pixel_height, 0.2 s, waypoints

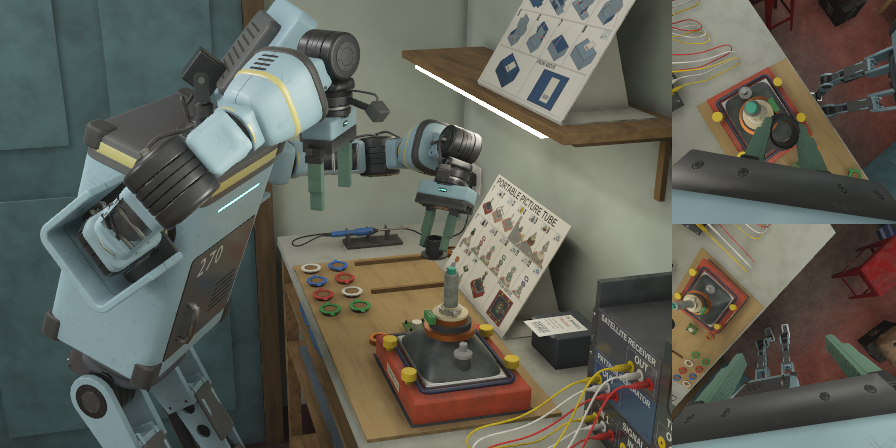R -14 400 1251, 0 100 0, -34 0 -94, 110. L 187 628 1602, -27 87 -41, -84 -1 54, 33. Base. Camera 926, -1 34 94, 100 2 0

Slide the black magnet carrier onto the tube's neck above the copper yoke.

R331189526 L446241314500500500467
